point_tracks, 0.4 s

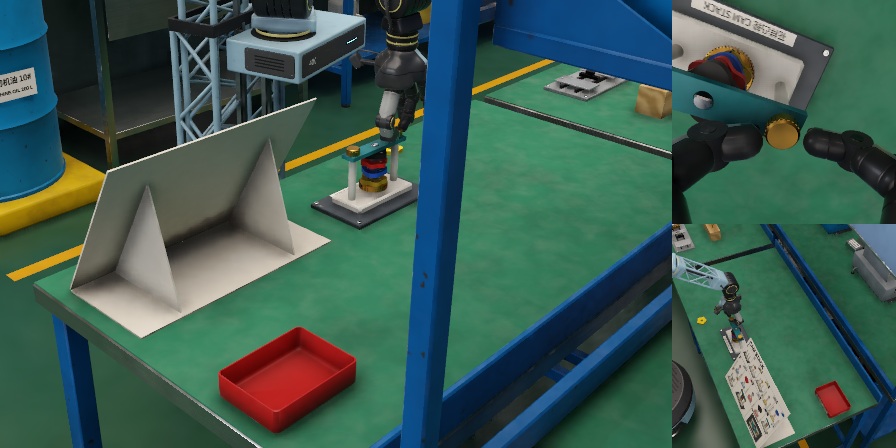R 122 -178 1739, 0 87 50, 43 -45 78, 29, tips 0 -28 157, 30 101 173, 0 25 159, -30 101 173. Base. Camera 1640, 2 -88 -47
0: (399.8, 74.2, 1.679)
1: (392.6, 137.0, 1.720)
2: (402.0, 127.9, 1.758)
3: (0.000, -0.028, 0.157)
4: (0.030, 0.101, 0.173)
5: (0.000, 0.025, 0.159)
6: (-0.030, 0.101, 0.173)
base: (0.000, 0.000, 0.000)

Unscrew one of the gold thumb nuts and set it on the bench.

0: (397.9, 74.0, 1.679)
1: (384.8, 134.4, 1.730)
2: (408.3, 131.0, 1.743)
4: (0.030, 0.124, 0.158)
5: (0.000, 0.025, 0.160)
6: (-0.030, 0.123, 0.158)
